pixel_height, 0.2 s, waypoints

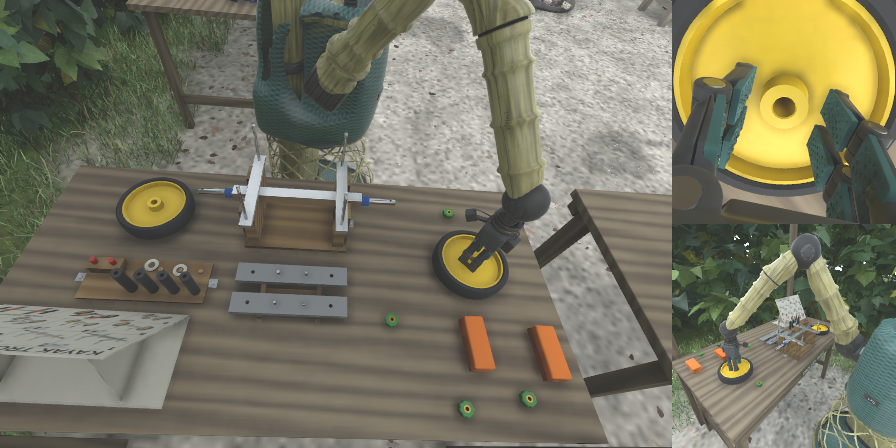R 425 705 411, 0 100 0, 78 0 63, 52. Base. Camera 768, 6 82 57, 100 -8 0

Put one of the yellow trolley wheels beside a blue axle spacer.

R473257051500500500500 B500500500
